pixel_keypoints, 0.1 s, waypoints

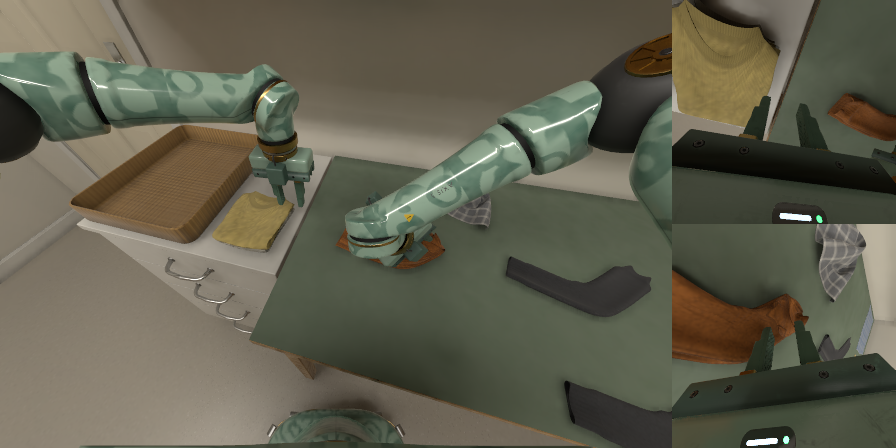R 187 43 497, 63 16 76, 59 -73 -34, 28. L -101 -55 505, 1 65 76, 99 11 -11, 35. Base. Head 0 50. Camera 1253, 0 -64 -77

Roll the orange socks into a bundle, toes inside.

R565508477574537486592512490 L444391501466464500443460500 B500500500 E501499
